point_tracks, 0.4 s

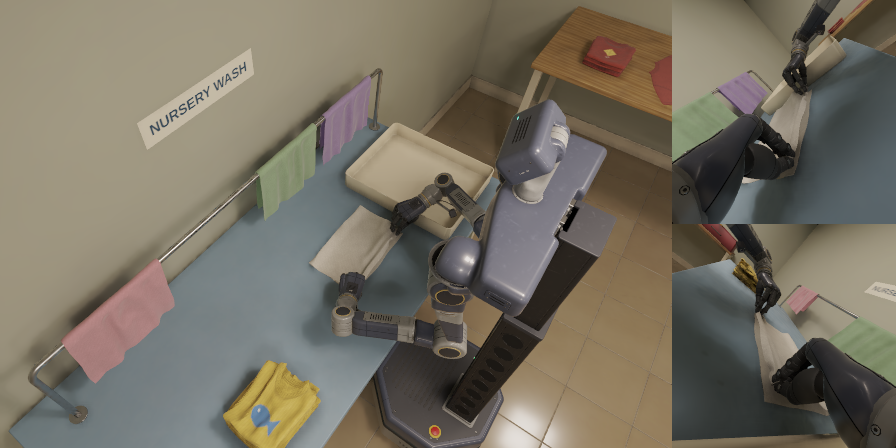R 219 24 1749, -46 68 57, -71 10 -70, 0, tips 15 40 125, 24 47 125, 4 51 127, -10 43 56, -22 42 51. L 66 207 1602, 1 17 99, -26 95 -16, 0, tips 15 -40 125, 23 -49 125, 7 -53 127, -10 -43 56, -22 -42 51. Base. Camera 2218, 3 -61 -79
0: (414.2, 206.4, 1.681)
1: (397.4, 229.4, 1.756)
2: (394.0, 230.1, 1.742)
3: (0.015, 0.040, 0.125)
4: (0.024, 0.047, 0.125)
5: (0.004, 0.051, 0.127)
6: (-0.010, 0.043, 0.056)
7: (-0.022, 0.042, 0.051)
10: (356.3, 284.0, 1.483)
11: (354.4, 288.5, 1.600)
12: (355.9, 282.6, 1.603)
13: (0.015, -0.040, 0.125)
14: (0.023, -0.049, 0.125)
15: (0.007, -0.053, 0.127)
16: (-0.010, -0.043, 0.056)
17: (-0.022, -0.042, 0.051)
base: (0.000, 0.000, 0.000)

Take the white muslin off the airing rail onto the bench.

0: (414.7, 205.4, 1.683)
1: (400.9, 227.7, 1.771)
2: (391.4, 229.4, 1.732)
3: (0.015, 0.021, 0.124)
4: (0.024, 0.072, 0.126)
5: (0.006, 0.072, 0.126)
6: (-0.010, 0.042, 0.062)
7: (-0.021, 0.039, 0.058)
10: (355.4, 284.5, 1.481)
11: (352.0, 294.3, 1.594)
12: (356.4, 277.9, 1.603)
13: (0.015, -0.021, 0.124)
14: (0.024, -0.071, 0.126)
15: (0.006, -0.071, 0.125)
16: (-0.010, -0.041, 0.063)
17: (-0.022, -0.040, 0.056)
